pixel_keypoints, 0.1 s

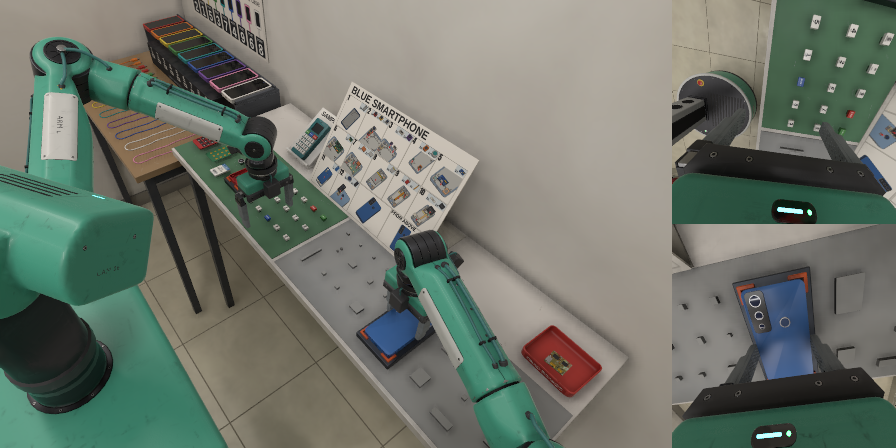R 145 197 932, -1 70 71, 61 57 -55, 75. L -164 -31 1083, -1 70 71, 78 -44 44, 110. Base. Camera 839, 1 -70 -71

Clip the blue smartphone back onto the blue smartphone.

R576589500551614504587668496 L426421500 B500500500
